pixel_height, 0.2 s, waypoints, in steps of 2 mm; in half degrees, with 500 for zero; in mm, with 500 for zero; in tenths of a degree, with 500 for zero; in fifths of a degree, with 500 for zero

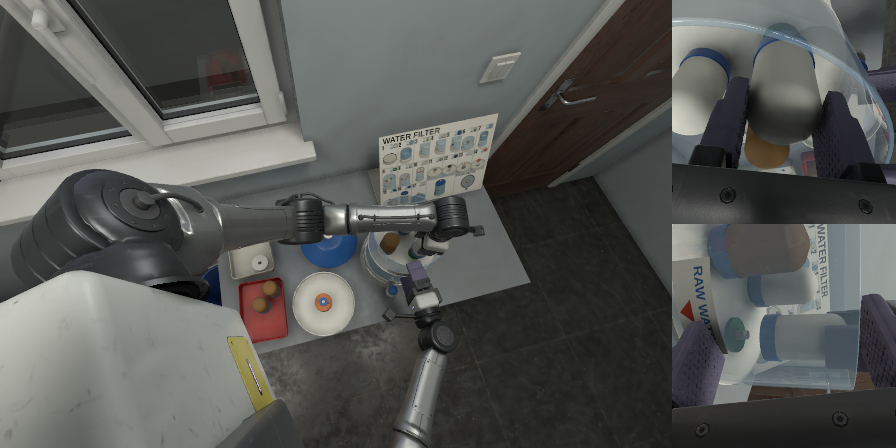R 205 787 159, -24 17 96, -4 -98 17, 94. L 247 755 240, 0 100 -1, -20 -1 -98, 46. Base. Head 60 69. Camera 1820, 0 93 36, 100 0 0

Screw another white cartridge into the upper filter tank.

R409274514498500499500 L422243522501493499489 B500500500 E499500
